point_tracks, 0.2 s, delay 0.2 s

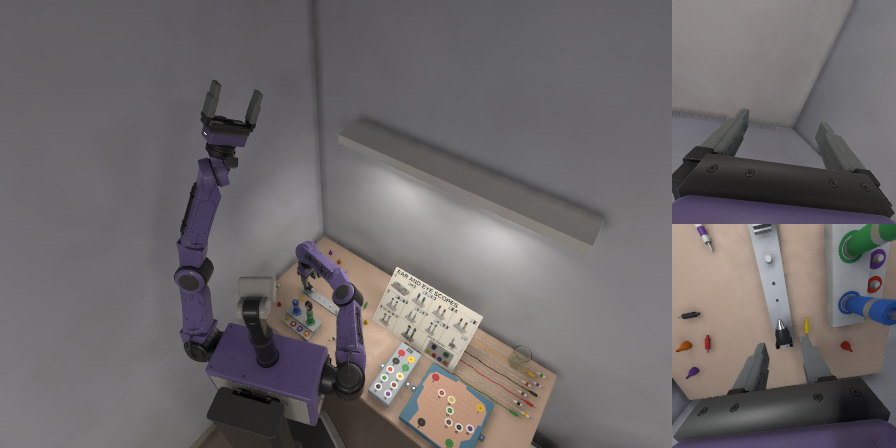R -123 258 1760, 1 69 72, -62 57 -54, 45. L -220 -294 851, 40 -80 -46, 70 -5 71, 94. Base. Camera 1577, -1 -68 -73
0: (306.8, 262.9, 1.674)
1: (312.9, 274.4, 1.778)
2: (303.7, 283.5, 1.742)
10: (222.3, 139.6, 0.906)
11: (258.1, 96.1, 0.891)
12: (212.7, 86.3, 0.810)
base: (0.000, 0.000, 0.000)

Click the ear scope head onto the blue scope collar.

0: (307.4, 267.0, 1.700)
1: (313.4, 277.8, 1.804)
2: (304.3, 287.0, 1.770)
10: (222.3, 139.9, 0.904)
11: (258.1, 96.3, 0.889)
12: (212.7, 86.6, 0.809)
